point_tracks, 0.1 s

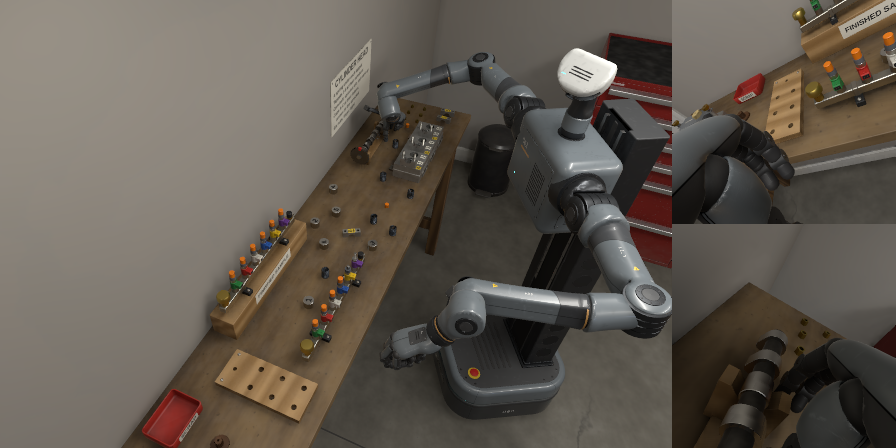R 217 -374 2028, -7 60 80, 51 -66 55, 44, tips 17 17 123, 26 78 124, 6 78 124, -13 40 66. L 158 309 1153, 1 71 71, 100 -3 2, 41, tips 17 -18 124, 26 -75 124, 6 -76 125, -13 -40 67. Base. Camera 1194, 0 -71 -71
0: (393.7, 106.9, 1.932)
1: (385.1, 134.7, 2.010)
2: (392.3, 125.7, 2.045)
3: (0.017, 0.017, 0.123)
4: (0.026, 0.078, 0.124)
5: (0.006, 0.078, 0.124)
6: (-0.013, 0.040, 0.066)
10: (408.9, 328.5, 1.068)
11: (417.1, 357.4, 1.153)
12: (390.5, 358.2, 1.152)
13: (0.017, -0.018, 0.124)
14: (0.026, -0.075, 0.124)
15: (0.006, -0.076, 0.125)
16: (-0.013, -0.040, 0.067)
base: (0.000, 0.000, 0.000)

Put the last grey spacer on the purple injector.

0: (395.7, 107.7, 1.934)
1: (387.0, 135.5, 2.012)
2: (394.4, 126.3, 2.048)
3: (0.017, 0.015, 0.124)
10: (408.8, 328.4, 1.068)
11: (417.0, 357.3, 1.153)
12: (390.4, 358.1, 1.152)
15: (0.006, -0.076, 0.124)
16: (-0.013, -0.040, 0.066)
base: (0.000, 0.000, 0.001)
